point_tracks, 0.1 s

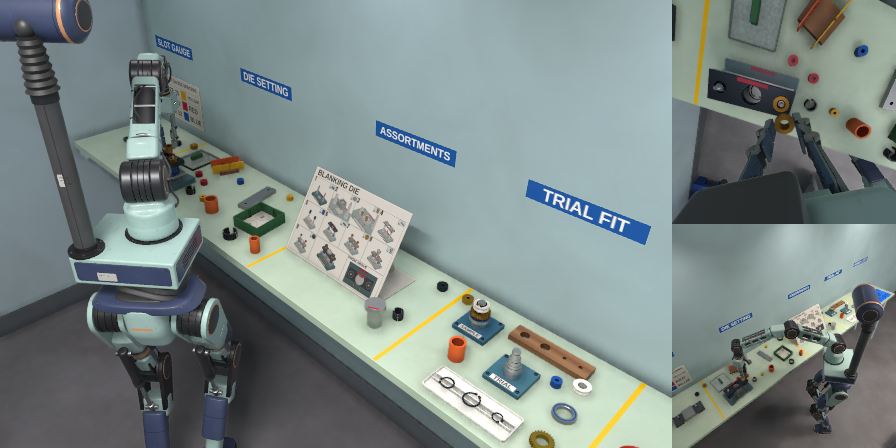R -609 -299 2162, -1 84 54, 98 11 -16, 32. Base. Camera 1089, 0 -85 -53
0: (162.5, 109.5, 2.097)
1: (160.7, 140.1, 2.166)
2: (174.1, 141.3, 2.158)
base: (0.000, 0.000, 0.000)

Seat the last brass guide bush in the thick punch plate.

0: (162.4, 109.4, 2.097)
1: (164.8, 140.4, 2.163)
2: (170.0, 140.9, 2.160)
base: (0.022, 0.028, -0.001)
